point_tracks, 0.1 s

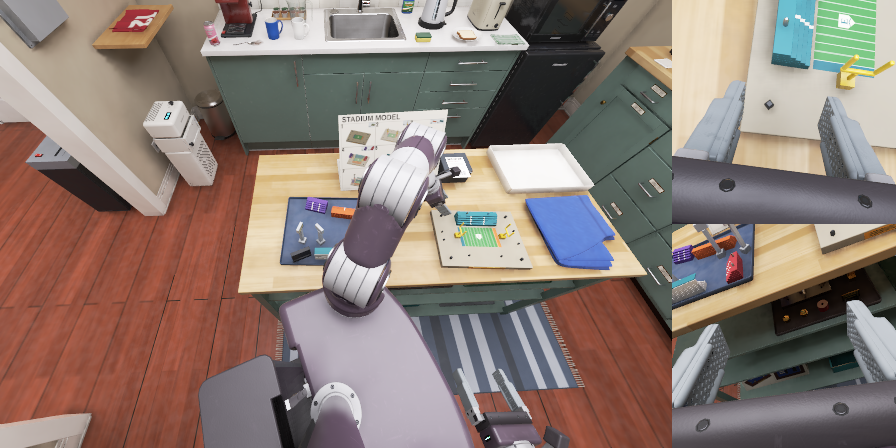R 326 347 564, -7 -59 81, 98 11 17, 94. L 397 -71 906, 66 42 62, -6 86 -51, 59. Base. Head 67 60. Camera 854, 0 -51 -86
0: (513.0, 444.9, 0.467)
1: (456.1, 375.7, 0.555)
2: (500.5, 375.9, 0.574)
10: (430.0, 186.7, 0.831)
11: (445.6, 212.6, 0.886)
12: (442.0, 194.9, 0.926)
base: (0.000, 0.000, 0.000)
head: (1.177, 1.045)

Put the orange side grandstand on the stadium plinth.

0: (513.0, 445.0, 0.467)
1: (456.0, 375.7, 0.555)
2: (500.5, 376.0, 0.573)
10: (416.2, 183.3, 0.822)
11: (431.4, 210.5, 0.878)
12: (428.7, 192.8, 0.919)
head: (1.175, 1.046)
